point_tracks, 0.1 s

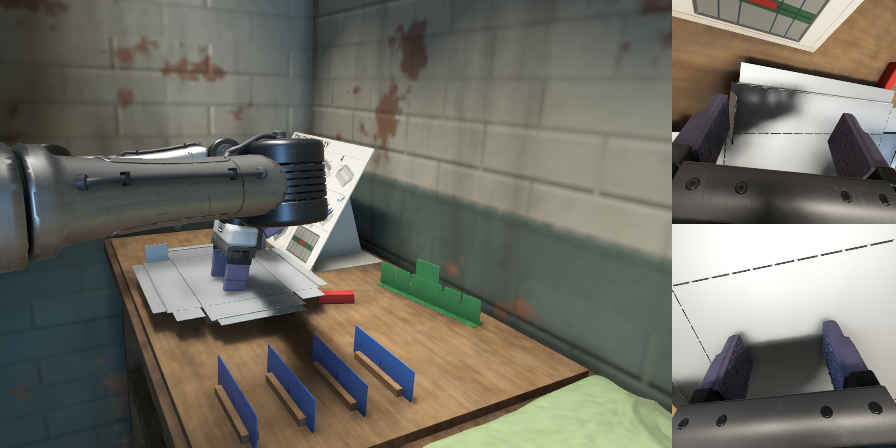R -196 96 931, -18 97 17, -47 -24 85, 68. L -155 13 1096, 45 87 19, 47 -5 -88, 94. Camera 1203, 3 -97 -26
0: (237.0, 211.6, 0.911)
1: (234.6, 284.0, 0.894)
2: (220.3, 268.3, 0.968)
10: (235.2, 179.3, 1.073)
11: (272.1, 228.2, 1.045)
12: (253.9, 230.1, 1.146)

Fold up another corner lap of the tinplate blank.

0: (227.7, 202.2, 0.872)
1: (228.5, 280.8, 0.854)
2: (210.2, 256.6, 0.949)
10: (231.0, 169.2, 1.054)
11: (257.8, 224.1, 1.039)
12: (243.9, 223.4, 1.114)
